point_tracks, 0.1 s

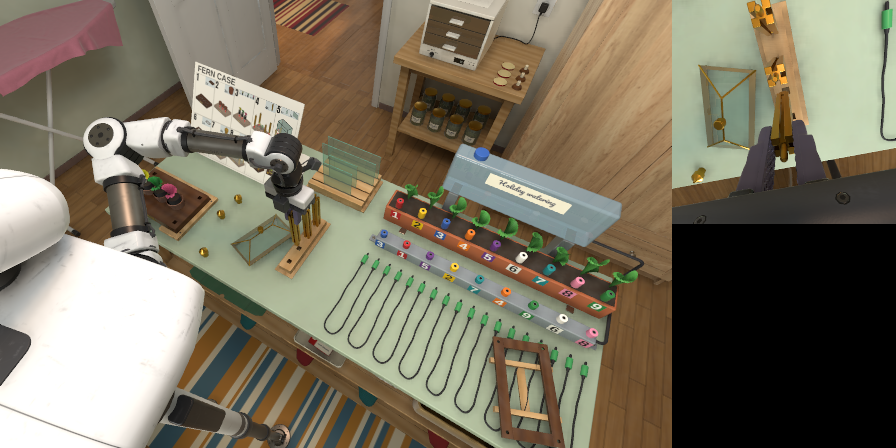R -110 -18 897, -2 56 83, 87 42 -27, 18. Base. Camera 916, 1 -56 -83
0: (287.7, 185.8, 0.798)
1: (286.1, 213.2, 0.902)
2: (298.3, 219.2, 0.892)
base: (0.000, 0.000, 0.000)

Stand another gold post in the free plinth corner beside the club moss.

0: (274.5, 168.4, 0.772)
1: (277.1, 200.3, 0.873)
2: (284.1, 203.1, 0.869)
